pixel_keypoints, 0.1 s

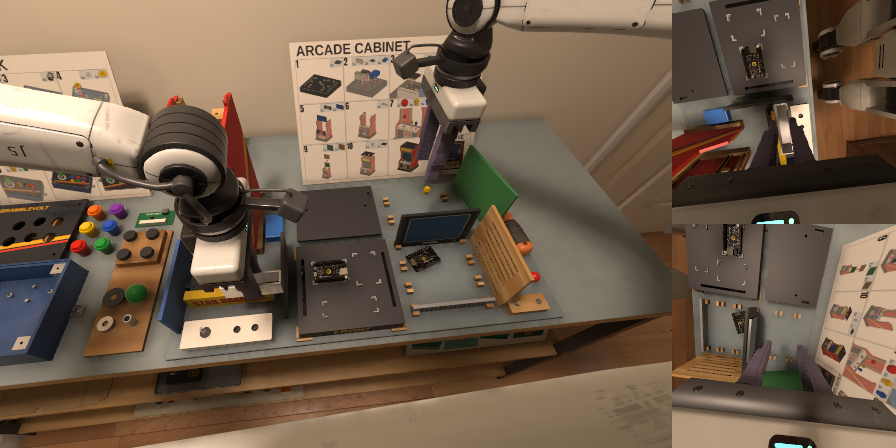R 172 -112 568, 0 59 81, -11 -80 59, 46. L -128 91 467, -1 59 81, 10 81 -58, 21. Base. Head -8 54. Camera 546, 0 -59 -81

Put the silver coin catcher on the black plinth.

R608323500 L432544470446613489446595463 B500500500
